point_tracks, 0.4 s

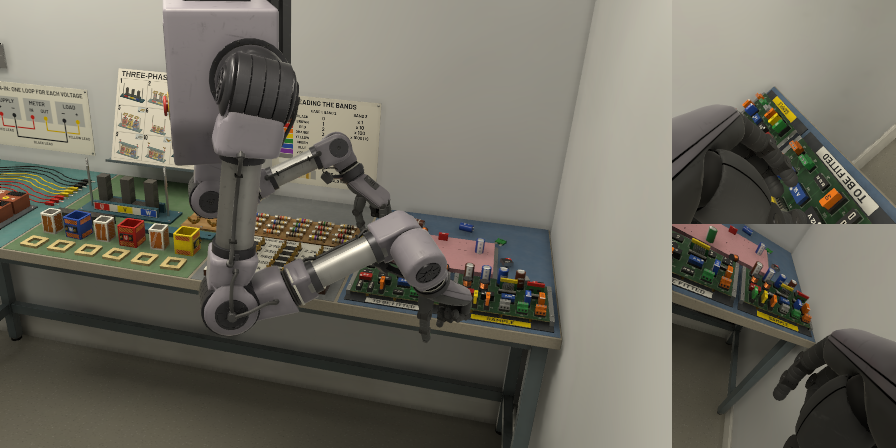R 187 197 1222, -3 91 42, 66 -30 69, 27, tips 15 18 124, 23 75 126, 5 43 74, -11 40 66, -27 37 59. L 85 18 1597, -3 91 42, -93 -18 32, 19, tips 15 -30 124, 22 -64 126, 5 -64 125, -11 -40 66, -27 -38 59. Base. Camera 844, 3 -91 -42
0: (440.8, 271.9, 1.171)
1: (427.6, 332.9, 1.206)
2: (441.3, 322.6, 1.238)
3: (0.015, 0.018, 0.124)
4: (0.023, 0.075, 0.126)
5: (0.005, 0.043, 0.074)
6: (-0.011, 0.040, 0.066)
7: (-0.027, 0.037, 0.059)
10: (372.4, 184.6, 1.546)
11: (362.3, 228.7, 1.603)
12: (377.4, 231.6, 1.591)
13: (0.015, -0.030, 0.124)
14: (0.022, -0.064, 0.126)
15: (0.005, -0.064, 0.125)
16: (-0.011, -0.040, 0.066)
17: (-0.027, -0.038, 0.059)
base: (0.000, 0.000, 0.000)

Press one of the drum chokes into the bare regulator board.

0: (441.0, 271.6, 1.171)
1: (427.9, 332.5, 1.206)
2: (441.6, 322.3, 1.238)
10: (372.7, 184.4, 1.547)
11: (362.6, 228.5, 1.604)
12: (377.6, 231.4, 1.591)
15: (0.005, -0.063, 0.125)
17: (-0.027, -0.037, 0.059)
base: (0.085, 0.027, 0.227)
